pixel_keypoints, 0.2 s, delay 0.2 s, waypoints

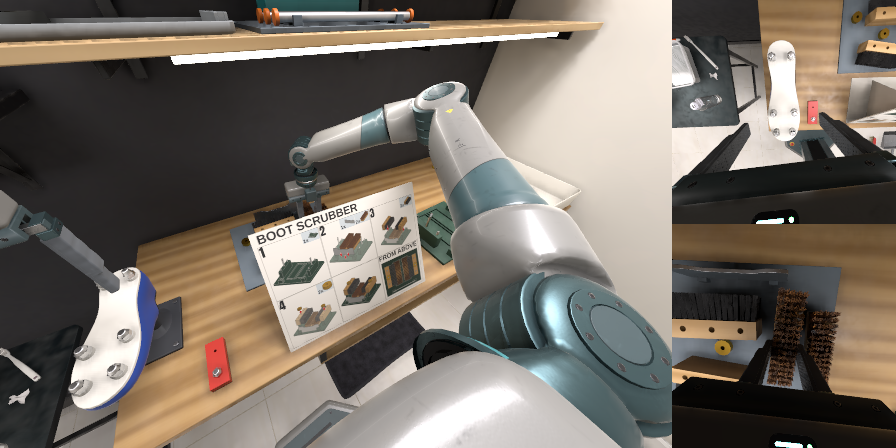R -89 -8 789, 0 72 69, 93 -26 28, 44. L -400 116 312, 0 72 69, 82 -39 41, 128. Base. Camera 590, 0 -72 -69

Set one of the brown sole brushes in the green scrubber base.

R481410429475462438491456436 L124542497278584498139671498 B500500500
